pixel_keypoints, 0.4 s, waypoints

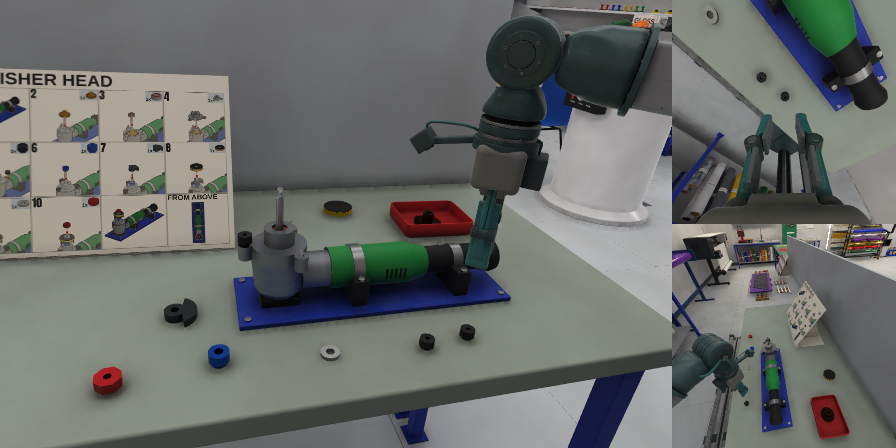R 178 30 573, -7 90 44, 42 -37 83, 30. Base. Camera 403, 7 -90 -44

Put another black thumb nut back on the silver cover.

R651533591630666585633635581 B500500500
